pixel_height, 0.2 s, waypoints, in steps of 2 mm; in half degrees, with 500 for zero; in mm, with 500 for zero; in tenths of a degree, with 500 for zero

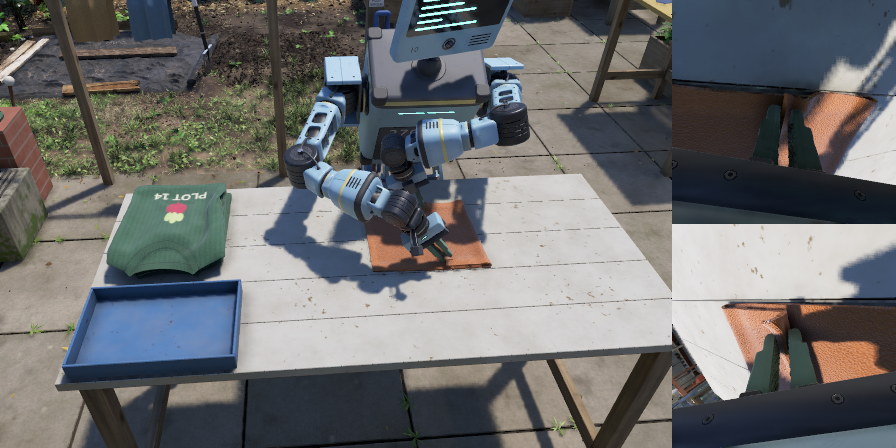R 287 971 1083, 63 77 5, -77 64 -7, 11. L 243 971 1304, 42 91 4, 91 -42 7, 10. Base. Camera 1798, 0 63 78, 100 0 0

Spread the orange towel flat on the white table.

R444253414500499500509 L417203415500500501506 B500500500
